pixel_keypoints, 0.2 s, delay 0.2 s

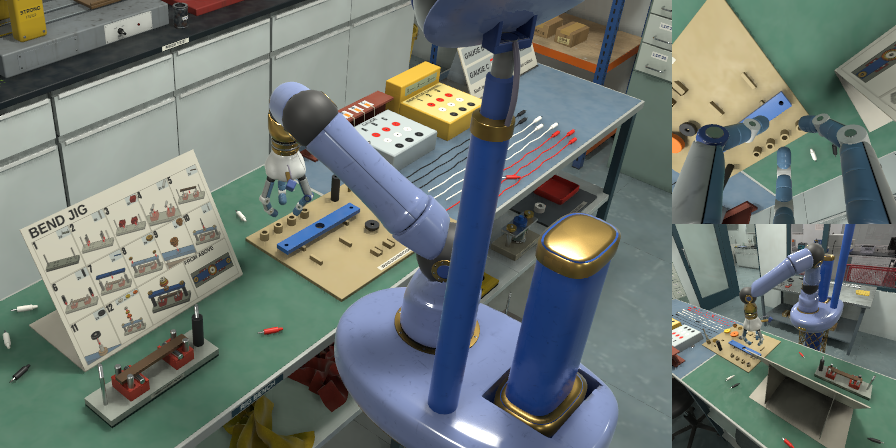R -115 -39 1910, -5 81 59, -94 -23 24, 40, tips 0 -28 147, 24 14 146, -24 14 146. Base. Camera 1218, 5 -81 -58

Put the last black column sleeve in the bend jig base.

R474376548482449544463435550t500500500i500500500m500500500
